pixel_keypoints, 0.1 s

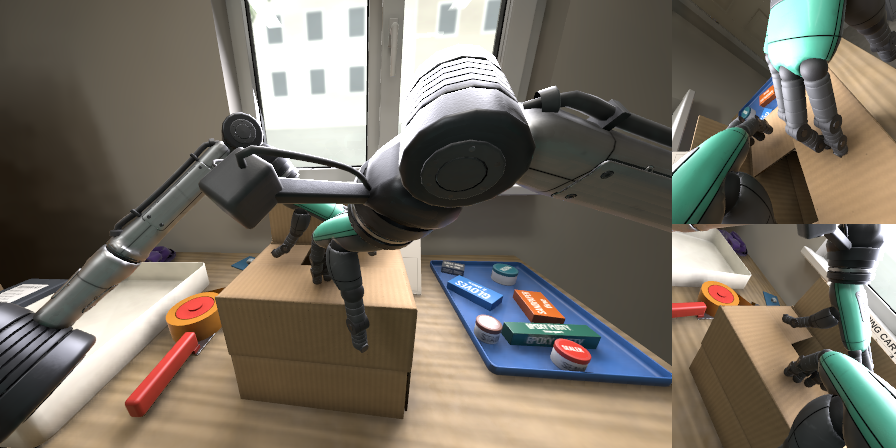R 1 94 271, 0 92 40, -41 -37 84, 96, tips 15 -9 124, 21 103 125, 4 103 124, -13 105 121, -28 103 103. L -20 56 390, 4 88 48, -100 3 3, 96, tips 18 34 107, 21 -128 108, 5 -129 109, -13 -130 106, -30 -124 85. Base. Head 6 -1. Camera 379, -4 -94 -33

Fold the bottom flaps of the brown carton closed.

R500482523523674517484583503t500501500i500500500m500501501r501499501l500499501 L480396453452508459521504461t498500500i500500500m500500501r500501500l500499499 B500500500
